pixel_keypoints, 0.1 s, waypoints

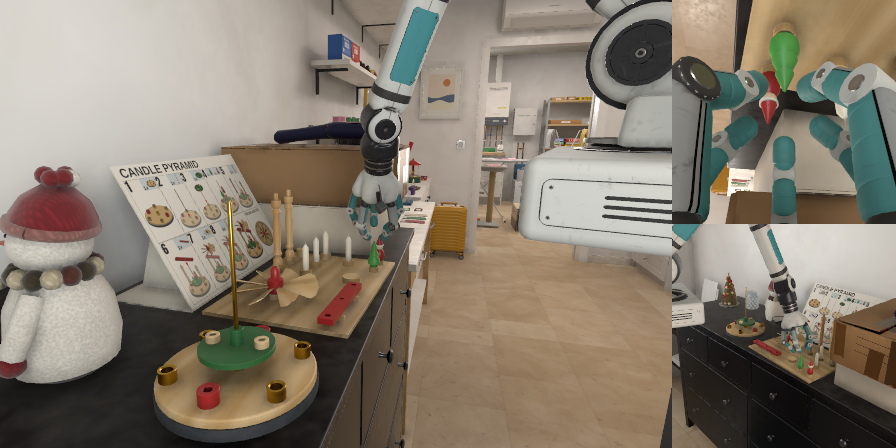R 88 10 950, 1 82 57, -57 -46 68, 42, tips 0 -29 147, 27 -9 147, 17 23 146, -17 24 147, -28 -9 147. Base. Camera 1291, 0 -98 -22

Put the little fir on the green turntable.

R540444502547523500528502504t500500500i500500500m500500500r500500500l500500500 B499500500
